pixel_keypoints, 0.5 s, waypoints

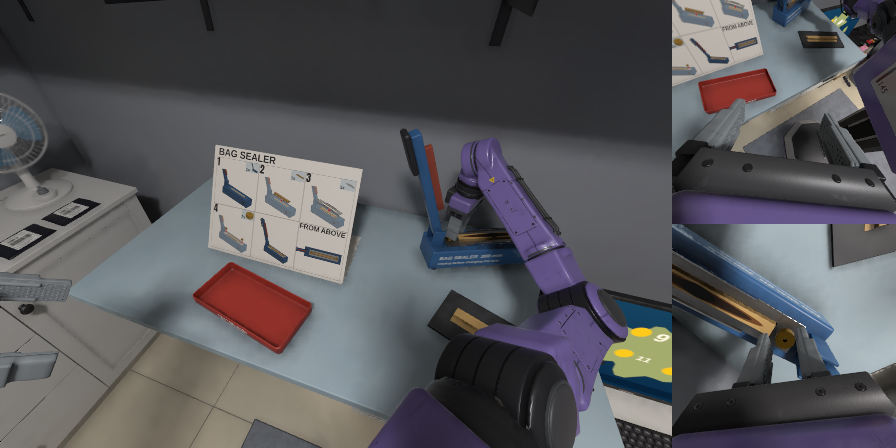R 314 17 749, 0 76 65, -69 47 -54, 33. L -315 109 311, 69 22 69, 50 54 -68, 94. Base. Camera 1452, 0 -76 -65

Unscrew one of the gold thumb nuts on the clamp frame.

R630459512621507511612522511 L085650500
